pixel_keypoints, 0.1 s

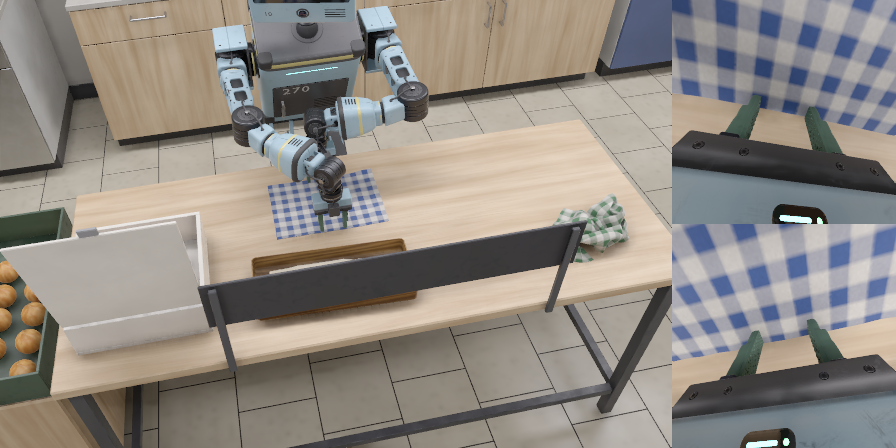R -8 3 1918, 4 71 71, 98 -16 10, 59. L -55 -155 2077, 5 75 66, -98 16 -11, 60. Base. Camera 1386, -3 -70 -71

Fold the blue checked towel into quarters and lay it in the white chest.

R494459501484505501509498501 L480385502469433502495426502
